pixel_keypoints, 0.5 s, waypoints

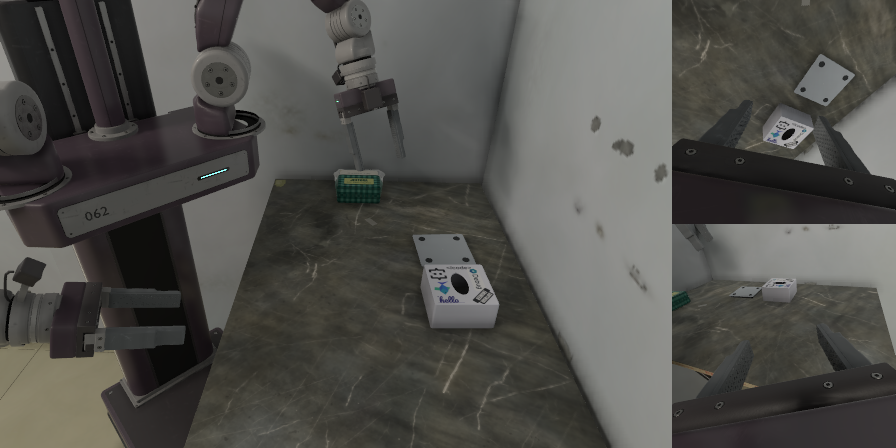R -234 133 643, 90 7 42, 36 38 -85, 82. L 89 -133 900, 25 92 29, 93 -31 18, 79. Camera 611, 0 -84 -55

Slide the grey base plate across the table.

R243668590330652565330675578 L559351546587427545551443540
